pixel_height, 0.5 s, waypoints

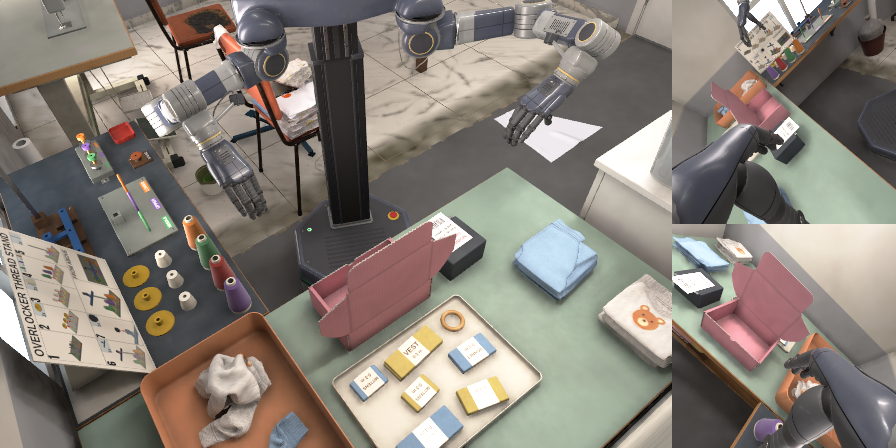R -265 781 774, 0 100 0, 69 0 -73, 96, tips 15 -12 123, 21 106 124, 4 106 125, -13 107 122, -28 104 102. L 405 801 967, 0 100 0, 92 0 40, 96, tips 15 12 123, 21 -106 124, 4 -106 125, -13 -107 122, -28 -104 102. Base. Camera 1077, -6 76 65, 100 8 0

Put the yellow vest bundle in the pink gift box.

R245194295500500500500i500500500r500500500 L527127275500500500500 B623495374
